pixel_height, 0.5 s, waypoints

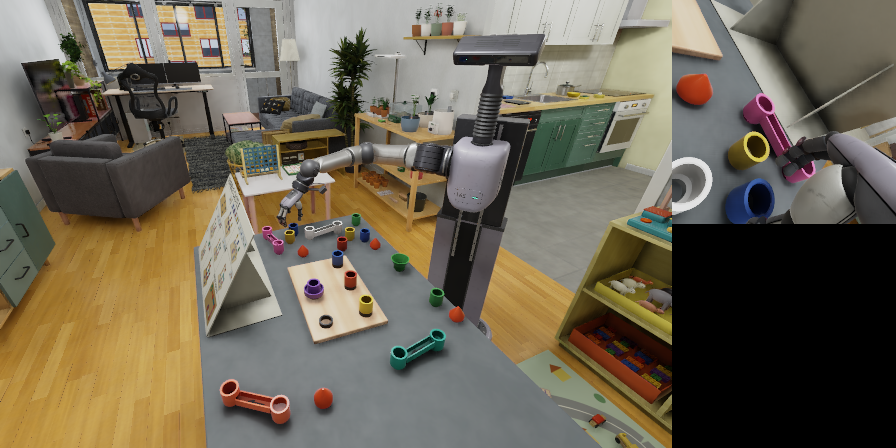R -165 572 1035, 0 100 0, -78 0 -62, 52, tips 12 7 104, 20 71 105, 6 71 105, -8 34 55. Base. Camera 636, 0 49 87, 100 0 0

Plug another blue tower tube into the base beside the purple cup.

R293227033500500499481t500509500i500490500m500490500r500500500
